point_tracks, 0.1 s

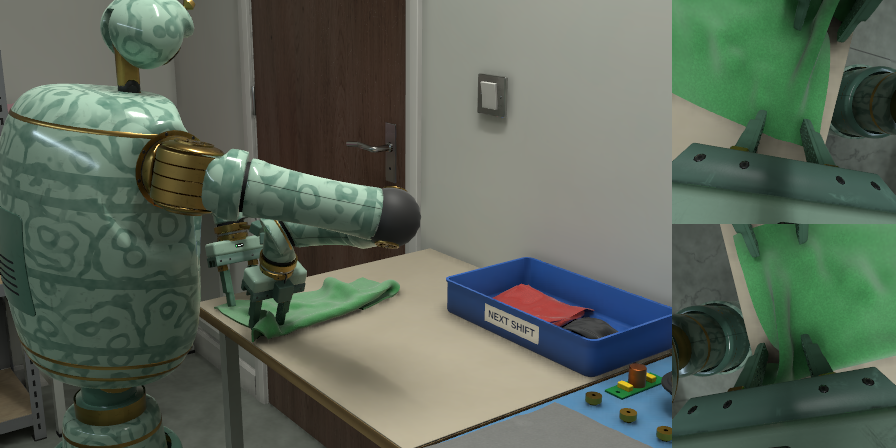R -131 184 1759, -18 83 52, 84 -15 52, 47. L -187 150 1877, 19 98 -2, -84 15 -52, 48. Base. Camera 1491, -2 -96 -28
0: (275.4, 268.6, 1.697)
1: (250.5, 323.0, 1.742)
2: (281.4, 316.0, 1.777)
10: (232.3, 238.9, 1.879)
11: (228.1, 300.1, 1.859)
12: (257.9, 293.7, 1.895)
base: (0.000, 0.000, 0.000)

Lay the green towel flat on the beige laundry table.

0: (274.9, 271.9, 1.697)
1: (250.8, 326.3, 1.743)
2: (281.8, 318.7, 1.778)
10: (230.8, 241.9, 1.879)
11: (227.7, 303.3, 1.861)
12: (257.5, 296.1, 1.896)
